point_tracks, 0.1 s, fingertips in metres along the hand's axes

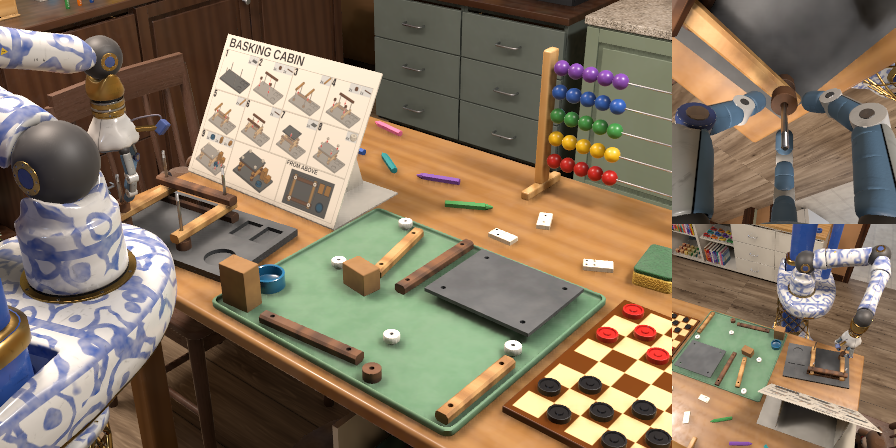R -397 -64 1694, 3 88 47, -34 45 -83, 38, tips 0 -27 147, 23 13 146, -23 14 147. Base. Camera 840, -4 -87 -48
0: (110.5, 127.7, 1.637)
1: (128.0, 181.9, 1.717)
2: (111.3, 195.0, 1.670)
3 thumb: (0.000, -0.027, 0.147)
4 index: (0.023, 0.013, 0.146)
5 middle: (-0.023, 0.014, 0.147)
base: (0.000, 0.000, 0.000)

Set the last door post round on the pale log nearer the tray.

0: (111.4, 109.4, 1.608)
1: (129.4, 165.4, 1.688)
2: (111.9, 178.3, 1.641)
